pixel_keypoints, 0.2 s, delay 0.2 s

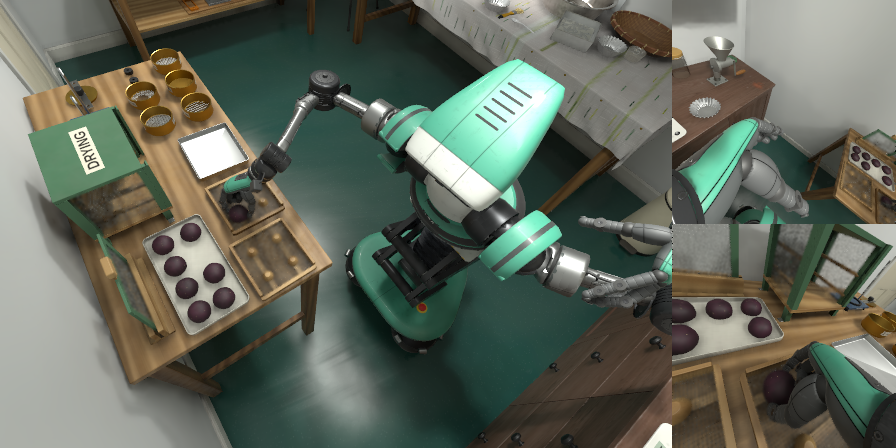R -283 -35 1005, -13 74 66, -98 -20 3, 33, tips 15 13 124, 15 79 126, 6 44 64, -10 42 58, -22 41 52. L 392 52 538, -78 7 62, 15 -95 29, 96, tips 15 12 123, 21 -106 124, 4 -106 125, -13 -107 122, -28 -104 102. Base. Camera 891, 8 -50 -86

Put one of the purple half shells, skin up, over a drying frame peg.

R399429500412483500392478500t500498500i500503500m500500502r500500502l500500502 L857548500 B500500500
